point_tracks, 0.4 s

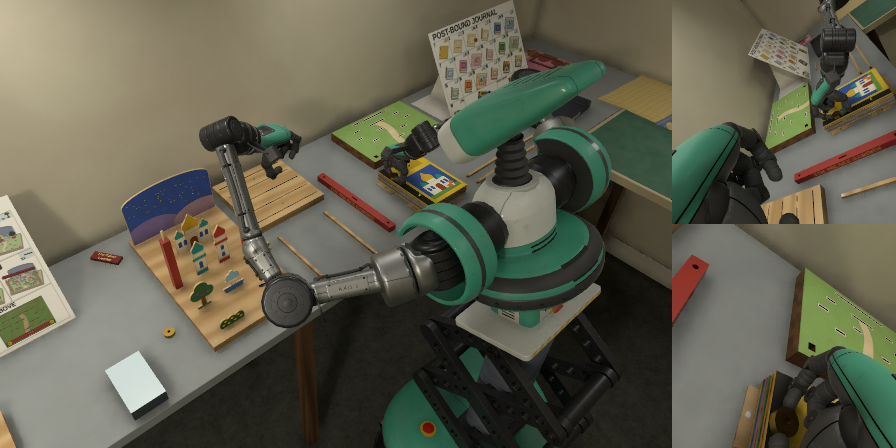R 162 -129 1538, 1 73 68, -45 -61 65, 13, tips 17 27 107, 18 65 109, 6 45 63, -10 42 56, -22 42 51. L -110 -128 1206, 16 56 81, -56 73 -39, 17, tips 17 -24 106, 17 -69 108, 7 -43 74, -10 -40 66, -21 -39 59. Base. Camera 992, 0 -73 -68
0: (395.6, 141.5, 1.456)
1: (395.8, 180.3, 1.528)
2: (389.7, 173.9, 1.549)
3: (0.017, 0.027, 0.107)
4: (0.018, 0.065, 0.109)
5: (0.006, 0.045, 0.063)
6: (-0.010, 0.042, 0.056)
7: (-0.022, 0.042, 0.051)
10: (271.1, 126.5, 1.108)
11: (280.0, 170.6, 1.199)
12: (290.0, 159.0, 1.213)
13: (0.017, -0.024, 0.106)
14: (0.017, -0.069, 0.108)
15: (0.007, -0.043, 0.074)
16: (-0.010, -0.040, 0.066)
17: (-0.021, -0.039, 0.059)
base: (0.000, 0.000, 0.000)

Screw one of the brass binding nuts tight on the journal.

0: (395.1, 141.7, 1.458)
1: (399.4, 178.7, 1.535)
2: (385.7, 176.1, 1.544)
3: (0.016, 0.023, 0.106)
4: (0.017, 0.072, 0.108)
5: (0.006, 0.043, 0.069)
6: (-0.010, 0.041, 0.062)
7: (-0.021, 0.040, 0.056)
10: (271.3, 126.4, 1.108)
11: (280.2, 170.6, 1.199)
12: (290.2, 158.9, 1.213)
13: (0.017, -0.024, 0.107)
14: (0.017, -0.070, 0.108)
15: (0.007, -0.043, 0.073)
17: (-0.022, -0.039, 0.058)
